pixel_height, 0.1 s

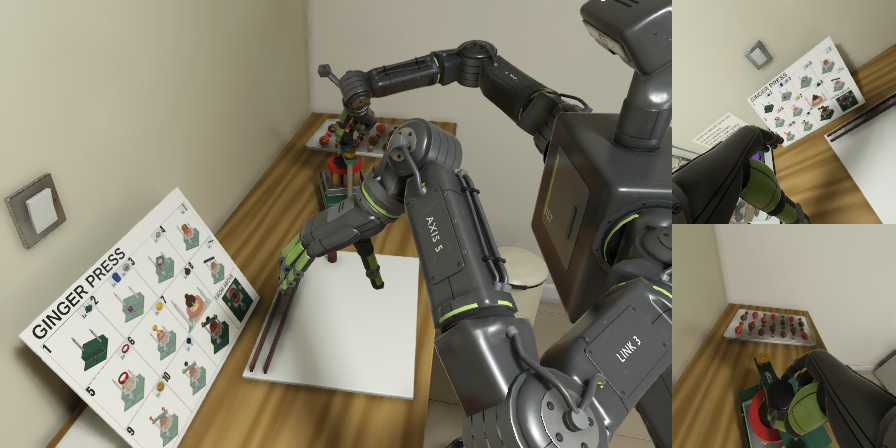R 20 520 1261, -36 90 26, 58 1 81, 25, tips 16 21 124, 17 78 126, 7 45 63, -10 43 56, -22 42 51. L -7 429 535, 0 100 0, 99 0 -10, 96, tips 15 12 123, 21 -106 124, 4 -106 125, -13 -107 122, -28 -104 102. Base. Camera 736, -1 54 84, 100 1 0

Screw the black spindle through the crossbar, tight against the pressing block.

R345134216500500500511t500488500i500509500m500499505r500498504l500498504 L333278307 B500500500
